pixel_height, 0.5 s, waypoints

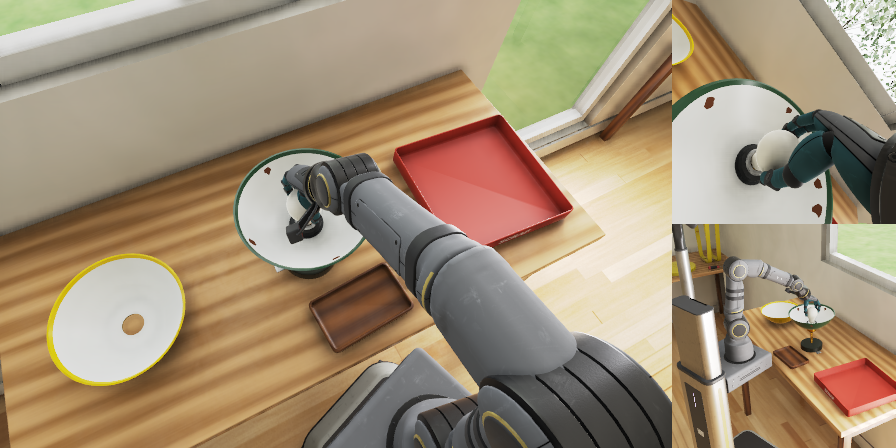R -44 595 349, 1 100 0, -54 1 84, 51, tips 12 9 105, 21 72 105, 5 72 105. Base. Camera 797, 1 88 47, 100 -1 0

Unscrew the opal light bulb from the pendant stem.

R303203203499386501486t501520497i499490499m500488498 B500500500
